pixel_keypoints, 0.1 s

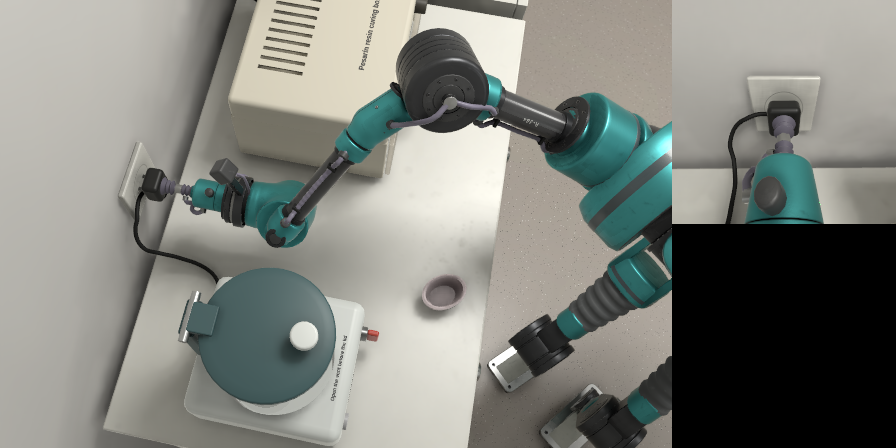R -243 -54 990, -98 -20 7, 20 -97 12, 40. Camera 1037, 0 -36 -93

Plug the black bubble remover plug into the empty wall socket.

R412469499323475499333412499
